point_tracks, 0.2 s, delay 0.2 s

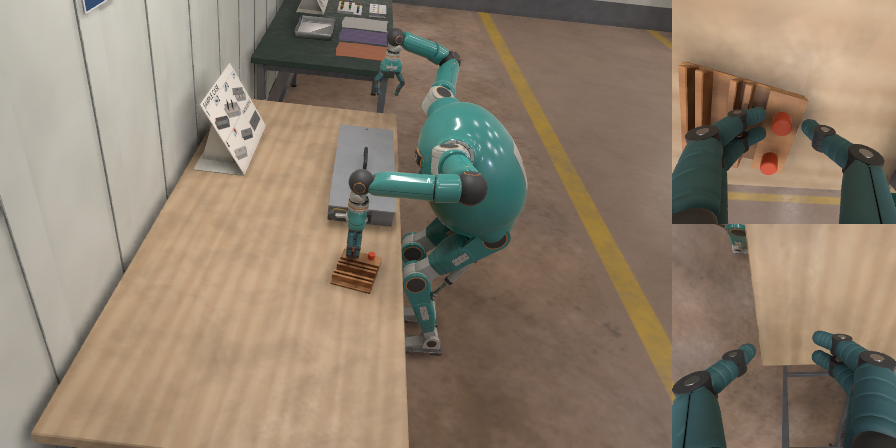R 223 -573 2412, -8 81 58, -100 -10 0, 60, tips 0 -39 145, 12 38 146, -12 38 146. L 50 73 1687, -9 81 58, 5 -58 81, 37, tips 0 27 145, 12 -27 147, -12 -27 146. Base. Camera 1087, 8 -81 -58
0: (390.5, 63.4, 2.342)
1: (395.8, 91.4, 2.412)
2: (377.5, 89.6, 2.412)
3: (0.000, -0.039, 0.145)
4: (0.012, 0.038, 0.146)
5: (-0.012, 0.038, 0.146)
10: (356.0, 214.6, 1.617)
11: (351.8, 241.4, 1.710)
12: (351.3, 253.0, 1.664)
13: (0.000, 0.027, 0.145)
14: (0.012, -0.027, 0.147)
15: (-0.012, -0.027, 0.146)
base: (0.000, 0.000, 0.000)

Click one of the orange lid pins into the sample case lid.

0: (390.5, 63.4, 2.342)
1: (395.9, 91.4, 2.412)
2: (377.4, 89.6, 2.412)
10: (355.9, 215.0, 1.618)
11: (351.7, 242.5, 1.707)
12: (351.3, 252.4, 1.668)
13: (0.000, 0.023, 0.145)
14: (0.012, -0.022, 0.147)
15: (-0.012, -0.023, 0.146)
